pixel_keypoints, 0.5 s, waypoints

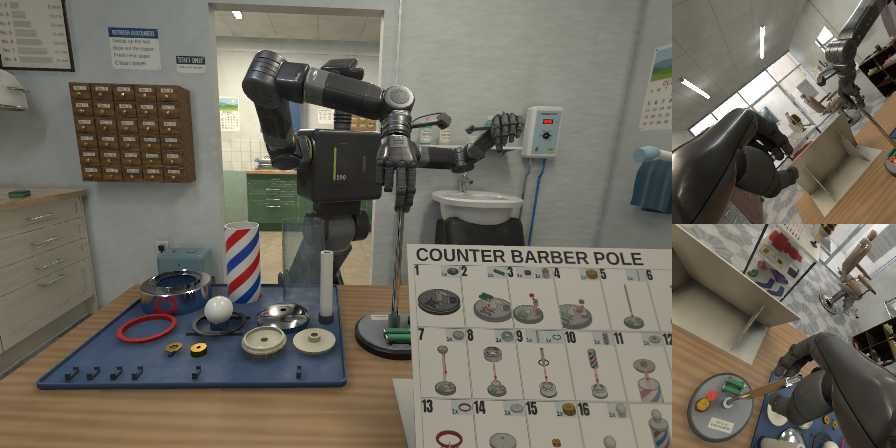R 132 -41 658, -3 97 22, -8 22 -97, 20, tips 15 29 124, 24 64 125, 6 64 125, -10 40 63, -21 40 57. L 463 -225 923, -24 84 -49, 33 55 77, 16, tips 15 -31 124, 21 -62 125, 4 -62 126, -12 -62 122, -28 -65 109. Base. Camera 397, 2 -98 -22

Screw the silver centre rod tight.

R568377502557467487571470516t500505500i500496500m500496500r500500502l500499503 L661338500i500499500m500500500r500500500l500500500 B500500500
